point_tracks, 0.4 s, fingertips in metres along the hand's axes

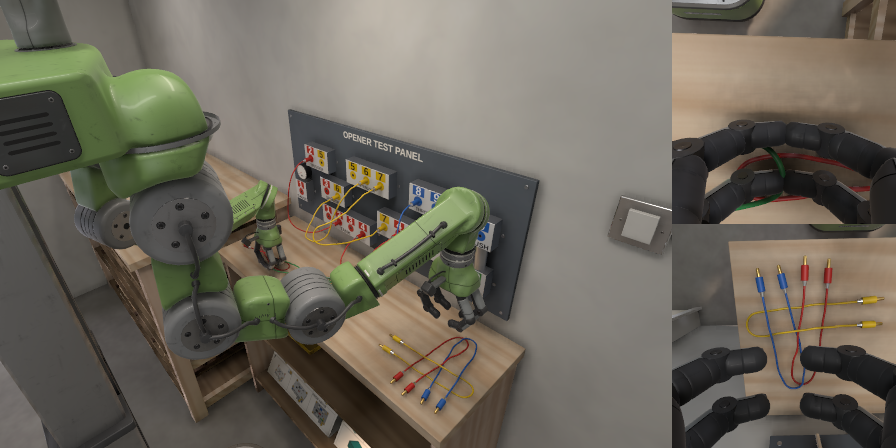R 233 194 836, 5 86 51, -66 -35 66, 20, tips 18 -18 130, 18 18 130, -18 18 130, -18 -18 131. L -214 136 1336, 1 88 48, -66 -35 66, 0, tips 19 6 131, 18 -4 132, -18 -5 130, -18 6 130. Base. Camera 805, -6 -86 -51
0: (453.7, 270.6, 0.775)
1: (456.5, 322.1, 0.823)
2: (439.9, 312.1, 0.850)
3 thumb: (0.018, -0.018, 0.130)
4 index: (0.018, 0.018, 0.130)
5 middle: (-0.018, 0.018, 0.130)
6 ring: (-0.018, -0.018, 0.131)
10: (266.6, 232.8, 1.279)
11: (268.2, 263.2, 1.343)
12: (271.6, 265.7, 1.330)
13 thumb: (0.019, 0.006, 0.131)
14 index: (0.018, -0.004, 0.132)
15 middle: (-0.018, -0.005, 0.130)
16 ring: (-0.018, 0.006, 0.130)
base: (0.000, 0.000, 0.000)

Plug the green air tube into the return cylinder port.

0: (453.7, 270.9, 0.774)
1: (456.5, 322.4, 0.822)
2: (439.9, 312.4, 0.848)
4 index: (0.018, 0.019, 0.130)
6 ring: (-0.018, -0.018, 0.130)
10: (261.7, 241.0, 1.217)
11: (264.6, 271.9, 1.283)
12: (269.1, 274.2, 1.271)
13 thumb: (0.018, -0.002, 0.126)
14 index: (0.018, 0.010, 0.123)
15 middle: (-0.018, 0.005, 0.124)
16 ring: (-0.018, -0.005, 0.124)
